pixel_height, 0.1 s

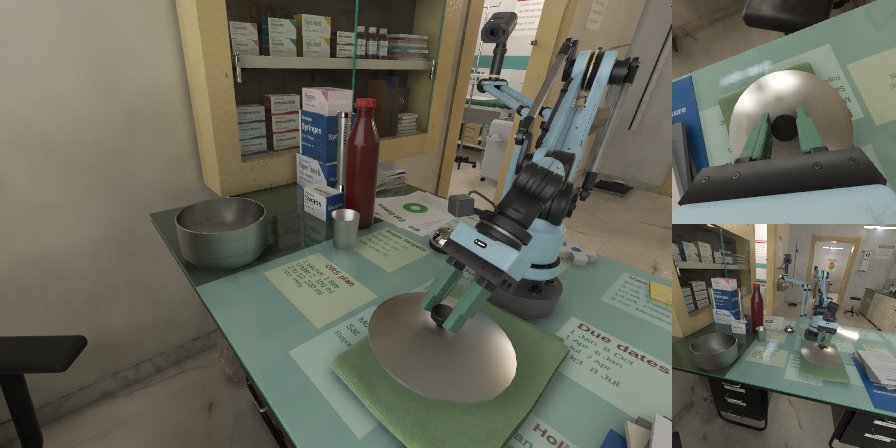R 158 314 361, -53 80 -27, -46 -1 89, 35. Camera 428, 1 45 90, 100 -3 0

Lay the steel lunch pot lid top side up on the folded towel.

R447330084500496499465
